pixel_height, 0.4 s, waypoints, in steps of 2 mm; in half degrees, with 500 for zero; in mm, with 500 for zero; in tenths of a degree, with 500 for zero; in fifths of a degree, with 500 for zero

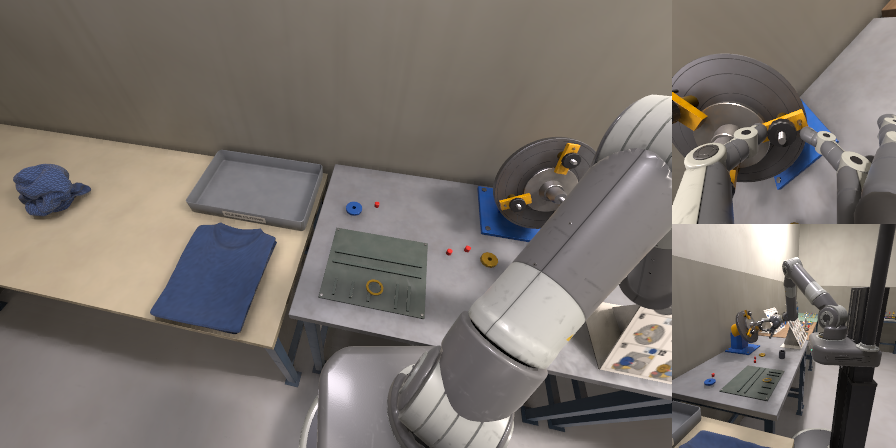R 658 649 497, 19 43 88, 54 71 -46, 43, tips 0 -34 176, 30 120 161, 0 32 178, -30 120 161. Base. Head 0 54. Camera 1694, 0 81 59, 100 0 0

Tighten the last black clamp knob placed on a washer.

R581216522483462421500t500500500i500502499m500500500r500502498 B500500500
